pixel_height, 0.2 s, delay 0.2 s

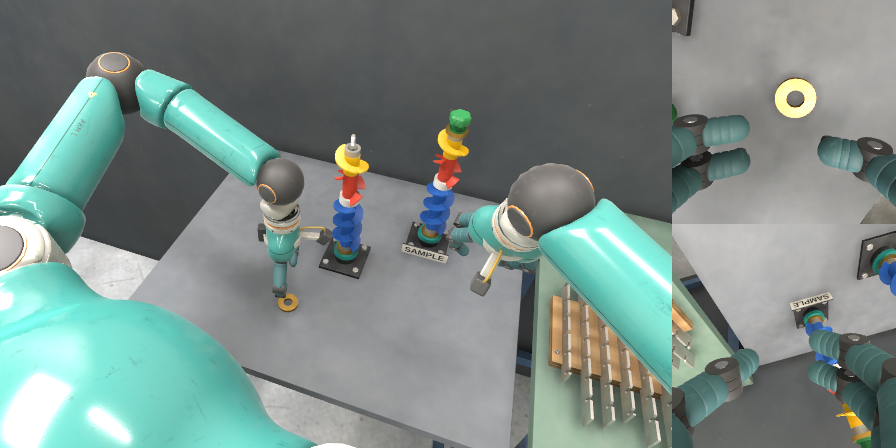R 223 483 415, 9 87 49, -88 -17 45, 33, tips 0 -25 145, 12 25 147, -12 24 146. L -76 688 520, -2 100 0, -7 0 -100, 40, tips 0 29 129, 12 -28 131, -12 -28 131. Base. Camera 763, 2 72 69, 100 -3 0

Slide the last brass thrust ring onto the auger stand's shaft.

R483250280500500500501t500500500i500500500m500500500 L288291039500499499501t500500500i500500500m500500500 B500500500
